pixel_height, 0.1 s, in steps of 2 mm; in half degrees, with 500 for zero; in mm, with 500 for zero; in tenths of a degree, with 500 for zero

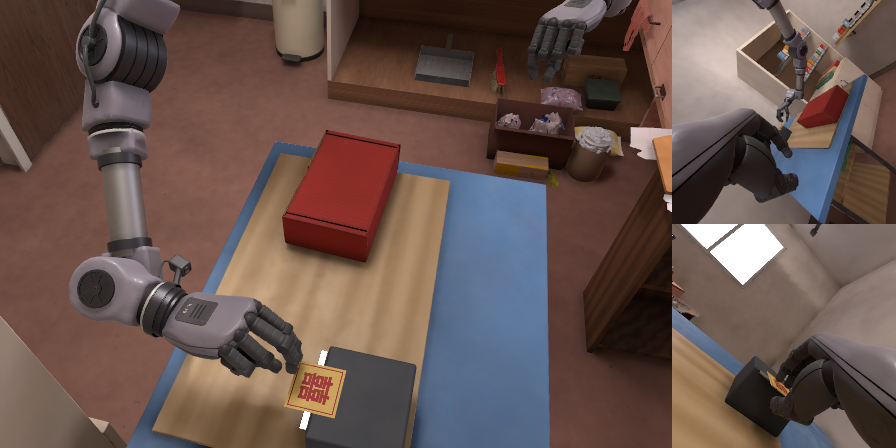R -66 603 311, 65 70 -30, 69 -71 -17, 20, tips 15 30 124, 22 64 125, 5 64 125, -11 40 66, -27 38 59. L 356 535 815, -20 85 -49, 74 46 50, 11, tips 15 -28 124, 22 -65 125, 5 -43 74, -11 -40 66, -27 -38 60. Base. Camera 1515, 0 75 66, 100 0 0

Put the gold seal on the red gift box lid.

R293362456500500500502t500499500i500501500m500501500l500500500 L543072490t500500500i500500500m500500499r500500500l500500500
